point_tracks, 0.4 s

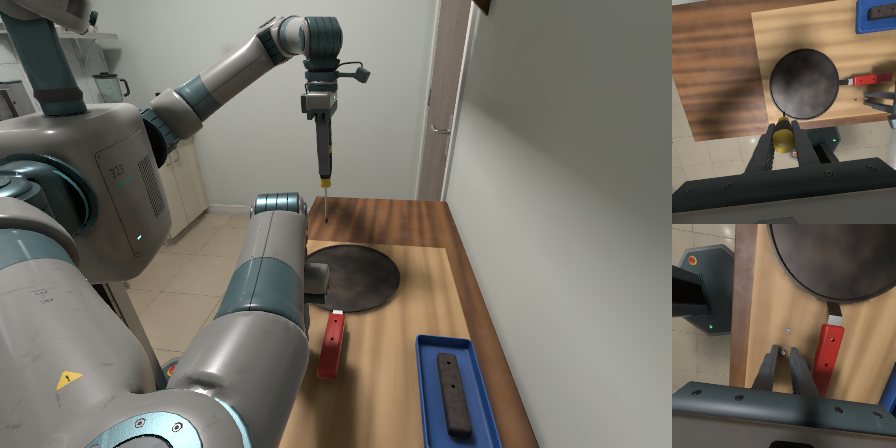R -75 216 578, 2 87 49, 99 5 -13, 22. L -25 -135 732, 2 87 49, -12 49 -86, 29. Base. Camera 505, -2 -87 -49
0: (288.3, 289.9, 0.519)
1: (283.4, 338.4, 0.580)
2: (305.6, 340.7, 0.575)
10: (322.5, 112.1, 0.673)
11: (322.9, 169.1, 0.711)
12: (326.0, 162.2, 0.753)
base: (0.000, 0.000, 0.000)

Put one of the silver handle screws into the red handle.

0: (288.6, 289.7, 0.519)
1: (289.3, 338.9, 0.579)
2: (300.0, 340.0, 0.576)
10: (322.5, 111.9, 0.673)
11: (323.8, 166.9, 0.723)
12: (325.1, 164.0, 0.740)
